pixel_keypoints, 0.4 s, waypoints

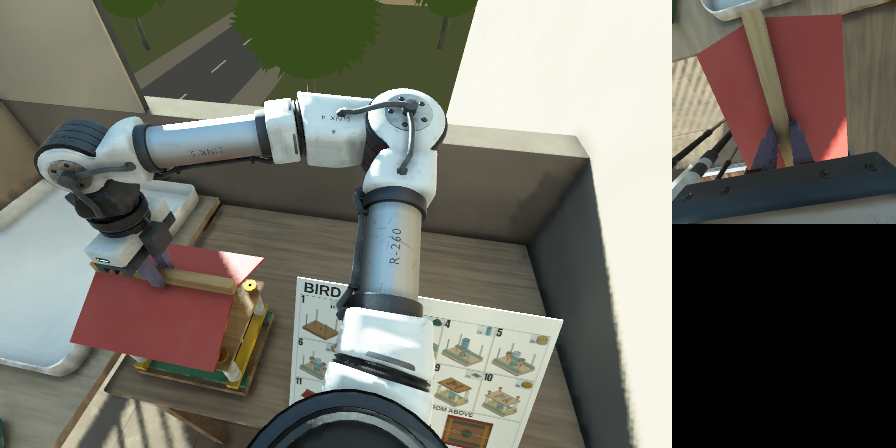R -286 80 509, -1 70 72, 19 -70 68, 17. Base. Camera 711, 0 -68 -73

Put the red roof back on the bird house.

R297502529326585532332571508 B500500500
